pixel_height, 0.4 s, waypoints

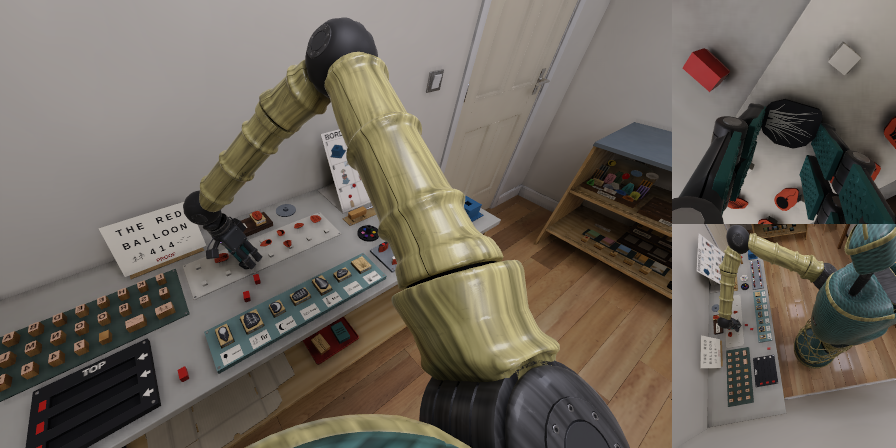R -271 654 618, 27 95 17, -78 11 61, 42. Base. Head -40 40. Camera 683, 0 65 76, 100 0 0

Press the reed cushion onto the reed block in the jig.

R290244084496515513494 B500500500
